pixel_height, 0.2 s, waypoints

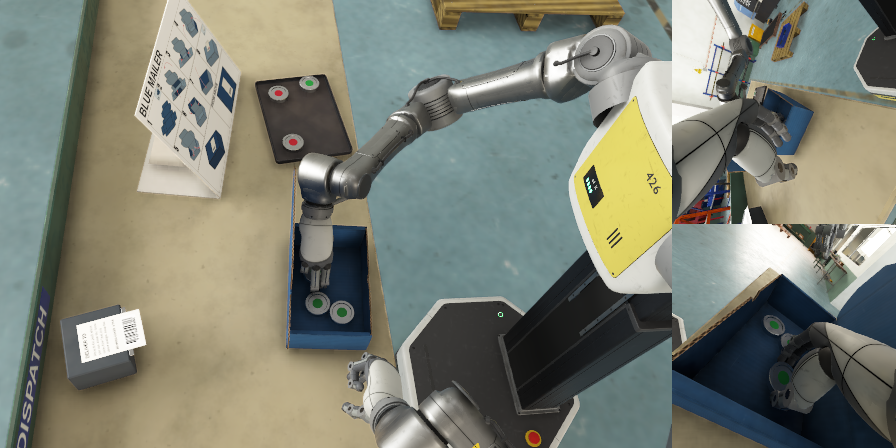R 89 1122 593, 0 100 1, -1 1 -100, 47, tips 13 19 134, 26 81 135, 7 84 135, -11 47 60. L 144 991 289, -45 88 13, -26 0 -96, 36, tips 14 -25 134, 25 -77 136, 7 -77 135, -10 -43 72. Base. Camera 1141, 10 84 54, 99 -11 0

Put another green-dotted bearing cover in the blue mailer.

R317269019500500500499t500500500i500501500m500501500r500500500 L353391150500500500501t500500500i500501500m500501500r500500500 B500500500
